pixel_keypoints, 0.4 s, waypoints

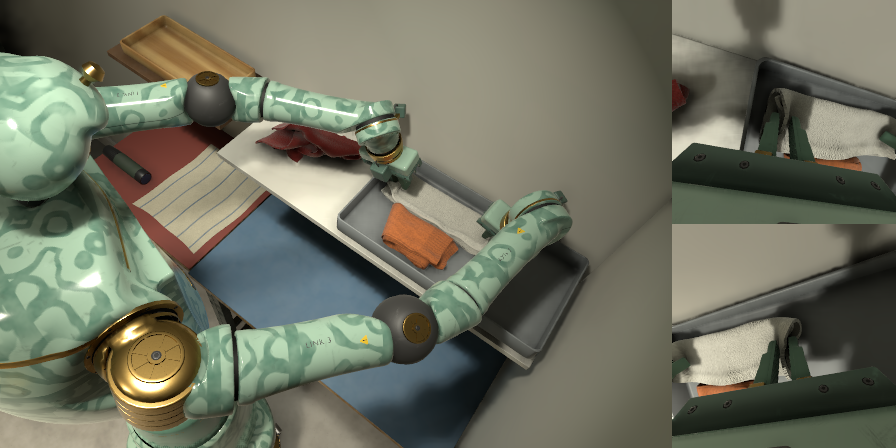R 311 27 972, -4 16 99, 75 65 -8, 15. L 136 -90 1036, 32 41 85, 78 40 -49, 15. Base. Camera 1960, 5 -54 -84

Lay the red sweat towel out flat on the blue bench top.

R685497476652504480671526477 L549377480571430481551416487 B500500500
